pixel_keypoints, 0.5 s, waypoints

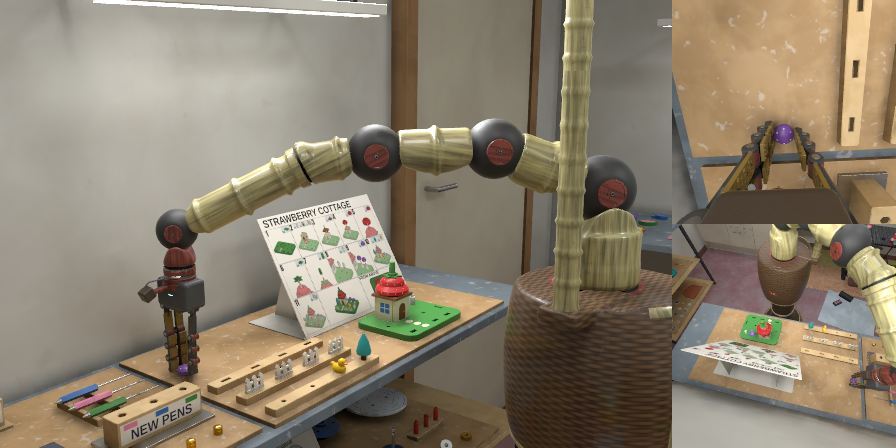R -307 282 1555, 2 98 22, 77 13 -62, 31. Base. Camera 645, -1 -98 -21

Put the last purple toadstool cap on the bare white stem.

R423547559418623556432630560 B500500500
